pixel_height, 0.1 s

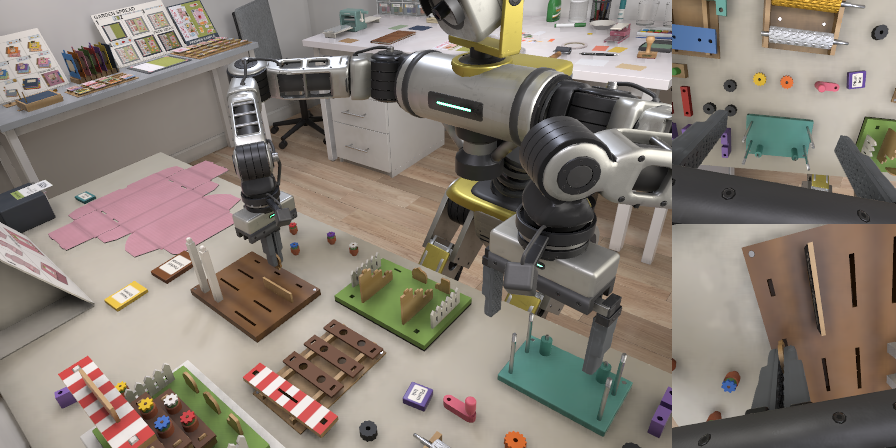R -186 565 786, 0 100 0, -69 0 -72, 3. L 177 420 401, 0 100 0, -63 0 78, 110. Base. Camera 617, -6 54 84, 99 12 0

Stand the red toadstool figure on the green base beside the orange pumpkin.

R284243084500500500497 L538329198 B500500500
